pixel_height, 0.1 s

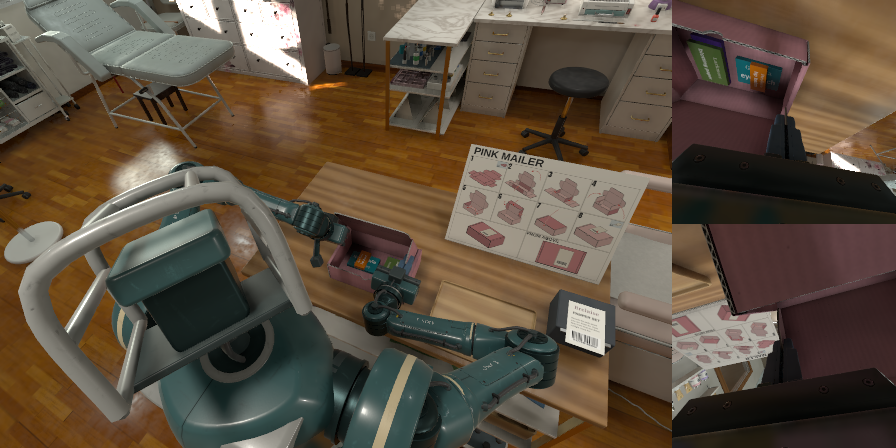R 113 771 540, 46 19 87, -88 -2 48, 2. L -77 759 622, 21 87 44, -91 1 42, 2. Base. Camera 897, -8 74 66, 99 10 0

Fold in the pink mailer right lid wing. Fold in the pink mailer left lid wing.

R407264113513500492498 L335243125514501492498 B500500500
